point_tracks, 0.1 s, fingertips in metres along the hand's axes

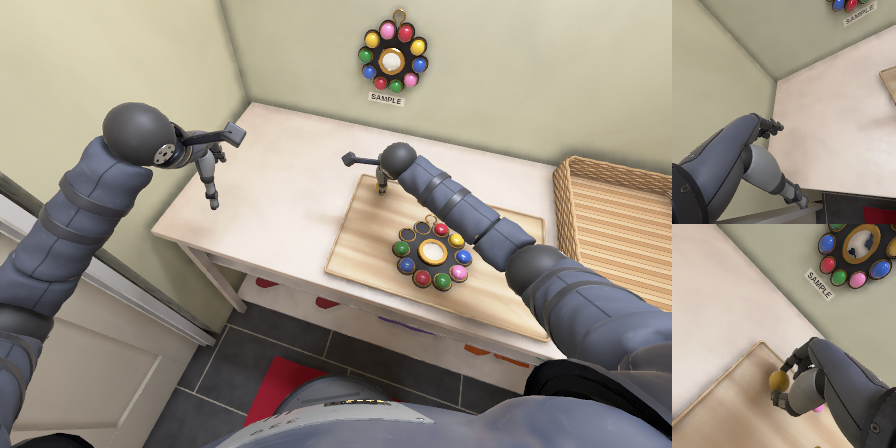R 125 -108 818, 1 55 84, 13 -83 54, 17, tips 15 24 124, 15 68 125, 7 44 70, -10 40 61, -21 40 55. L -230 -86 576, 0 55 83, 13 83 -55, 96, tips 15 12 123, 21 -106 124, 4 -106 125, -13 -107 122, -28 -104 102. Camera 1480, 0 -55 -84
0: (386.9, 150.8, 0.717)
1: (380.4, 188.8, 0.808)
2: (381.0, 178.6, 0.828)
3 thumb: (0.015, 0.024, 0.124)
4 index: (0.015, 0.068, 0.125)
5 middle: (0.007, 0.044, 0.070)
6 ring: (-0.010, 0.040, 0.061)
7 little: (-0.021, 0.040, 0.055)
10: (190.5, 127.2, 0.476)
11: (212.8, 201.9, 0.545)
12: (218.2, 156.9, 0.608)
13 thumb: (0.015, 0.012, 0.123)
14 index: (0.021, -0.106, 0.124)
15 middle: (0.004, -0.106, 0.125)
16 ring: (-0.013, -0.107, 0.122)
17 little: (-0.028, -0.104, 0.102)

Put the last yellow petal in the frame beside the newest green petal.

0: (396.9, 161.0, 0.693)
1: (389.8, 196.8, 0.788)
2: (388.8, 190.3, 0.800)
3 thumb: (0.017, 0.036, 0.122)
4 index: (0.016, 0.057, 0.122)
5 middle: (0.007, 0.044, 0.067)
6 ring: (-0.010, 0.040, 0.058)
7 little: (-0.021, 0.040, 0.053)
10: (191.1, 127.2, 0.476)
11: (213.3, 201.8, 0.544)
12: (218.6, 156.8, 0.608)
